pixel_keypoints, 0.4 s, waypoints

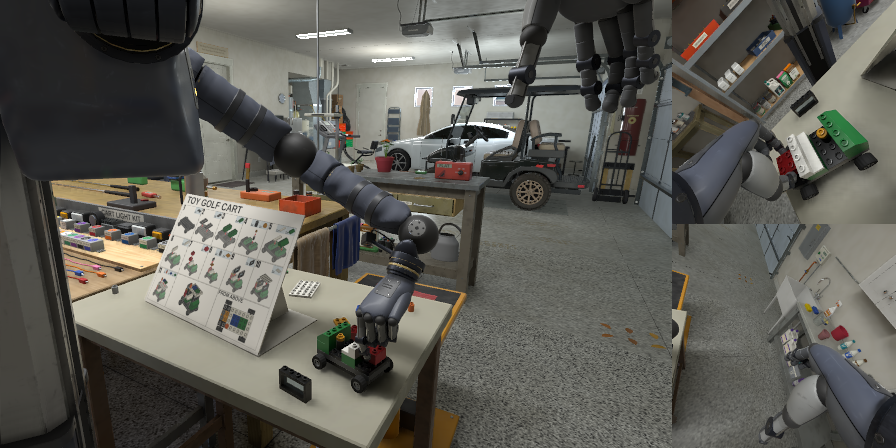R 218 -124 381, -1 97 25, 92 -9 39, 96, tips 15 -12 123, 21 106 124, 4 106 125, -13 107 122, -28 104 102. L 69 224 706, -1 97 25, 67 -18 72, 14, tips 14 -27 124, 15 -67 125, 7 -45 62, -10 -43 56, -22 -41 51. Base. Camera 458, 1 -97 -25

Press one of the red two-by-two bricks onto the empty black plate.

R742119500 L538597502539685494532693509t503477492i504524492m500500500r500501500l501500501 B500500500
